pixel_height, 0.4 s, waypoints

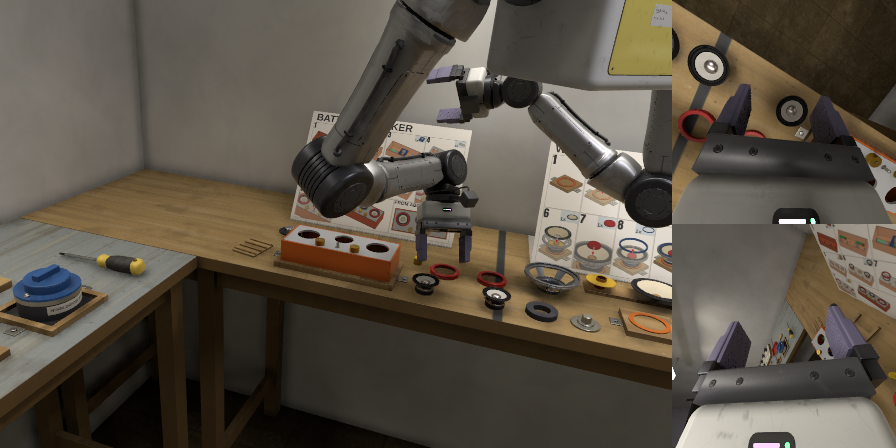R 236 157 1178, -87 21 44, 40 83 38, 94. L 241 428 942, 3 86 -52, -100 0 -7, 74. Base. Camera 519, 3 37 93, 100 -7 0

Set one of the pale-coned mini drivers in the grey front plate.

R438096362 L474262087488405492500 B500500500
